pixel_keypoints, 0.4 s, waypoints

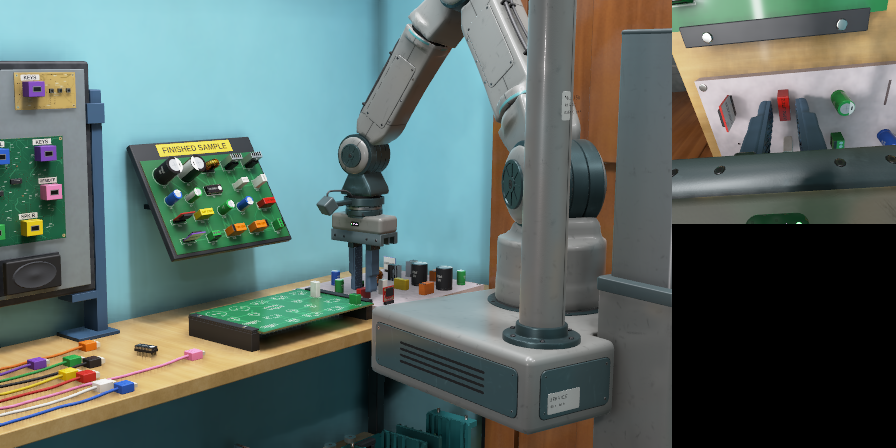R 48 103 1826, 0 99 15, -75 -10 66, 22. Base. Camera 407, 0 -99 -15

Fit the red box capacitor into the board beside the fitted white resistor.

R527492501536597501518593501 B500500500
